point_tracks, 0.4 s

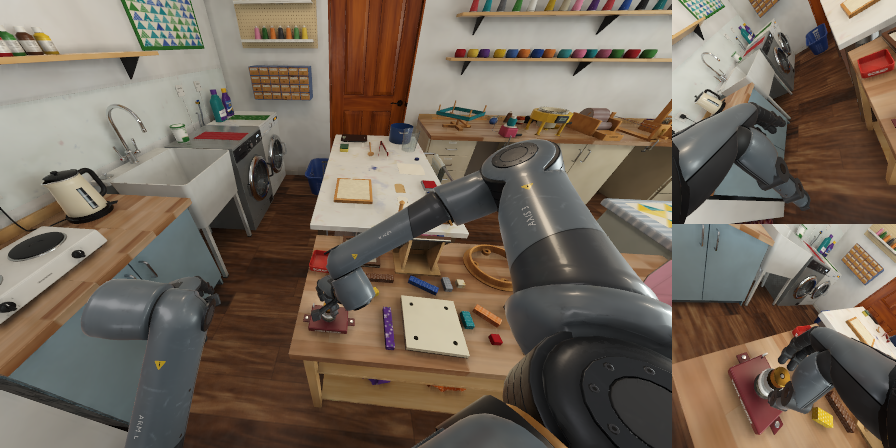R -21 237 660, 0 79 62, -43 -56 71, 43, tips 17 17 124, 26 76 125, 6 76 125, -13 41 66. L -295 197 498, 0 78 63, 38 58 -72, 96, tips 17 13 122, 29 -106 123, 6 -107 125, -18 -107 121. Base. Camera 691, 0 -78 -63
0: (326.8, 277.4, 0.586)
1: (332.4, 312.2, 0.638)
2: (323.6, 294.9, 0.683)
3: (0.017, 0.017, 0.124)
4: (0.026, 0.076, 0.125)
5: (0.006, 0.076, 0.125)
6: (-0.013, 0.041, 0.066)
10: (178.3, 278.1, 0.422)
11: (200.8, 336.4, 0.456)
12: (203.2, 290.8, 0.539)
13: (0.017, 0.013, 0.122)
14: (0.029, -0.106, 0.123)
15: (0.006, -0.107, 0.125)
16: (-0.018, -0.107, 0.121)
base: (0.000, 0.000, 0.000)

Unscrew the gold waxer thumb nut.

0: (326.5, 277.2, 0.587)
1: (321.7, 311.6, 0.640)
2: (333.1, 295.0, 0.683)
4: (0.027, 0.076, 0.125)
10: (178.0, 278.4, 0.423)
11: (200.5, 336.6, 0.456)
12: (202.9, 291.1, 0.540)
